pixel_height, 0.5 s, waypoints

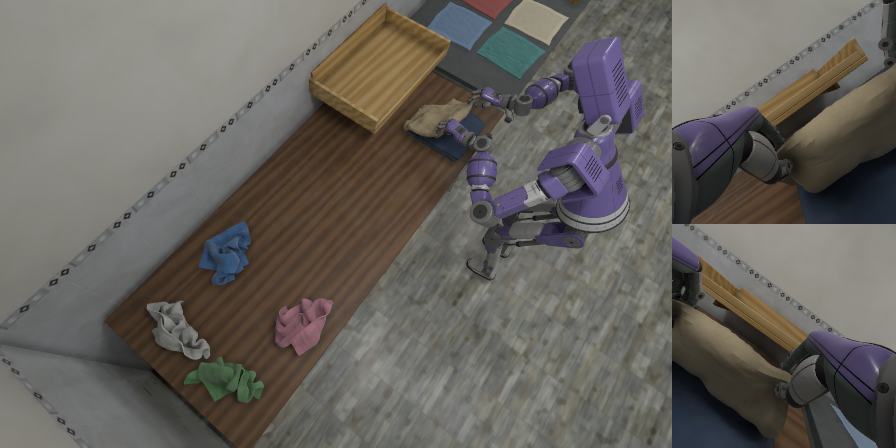R 656 1451 1265, -49 81 32, -69 -58 44, 3, tips 18 41 123, 23 60 127, 3 57 125, -12 51 122. L 507 1465 1120, -40 82 42, 57 58 -59, 3, tips 15 -41 122, 20 -61 125, 4 -58 127, -13 -53 122. Base. Camera 1583, 2 91 41, 100 -2 0

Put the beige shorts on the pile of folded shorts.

R477114084493500488497t501526487i498479491m501490495r500500500 L448140076490500491497t503476488i500515494m501514493r500501500 B500500500
